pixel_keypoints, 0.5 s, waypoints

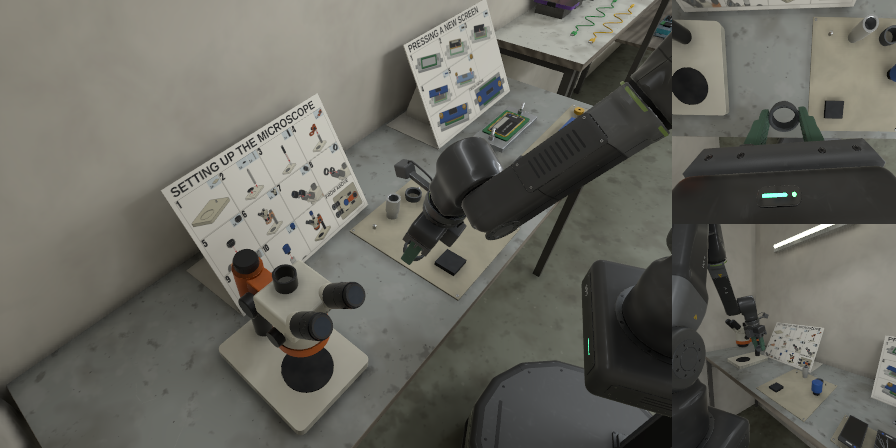R 143 43 804, -19 52 83, 60 -61 52, 41. Base. Camera 1564, -3 -70 -72

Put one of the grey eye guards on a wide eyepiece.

R627570198561616248582581249 B500500500
